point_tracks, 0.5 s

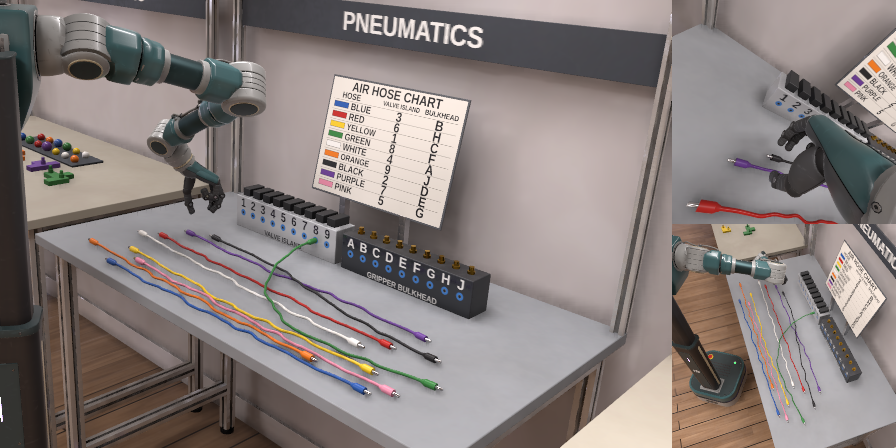R -349 -42 1985, -7 95 32, 83 -13 55, 40, tips 15 20 124, 24 74 125, 6 74 126, -10 40 66, -22 39 60. Base. Camera 714, 6 -94 -32
0: (201.2, 162.0, 1.947)
1: (190.1, 208.1, 1.969)
2: (211.3, 205.5, 2.001)
3: (0.015, 0.020, 0.124)
4: (0.024, 0.074, 0.125)
5: (0.006, 0.074, 0.126)
6: (-0.010, 0.040, 0.066)
7: (-0.022, 0.039, 0.060)
base: (0.000, 0.000, 0.000)

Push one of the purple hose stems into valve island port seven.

0: (190.1, 175.9, 1.980)
1: (180.7, 221.8, 1.998)
2: (199.0, 217.5, 2.040)
5: (0.007, 0.074, 0.125)
7: (-0.021, 0.039, 0.060)
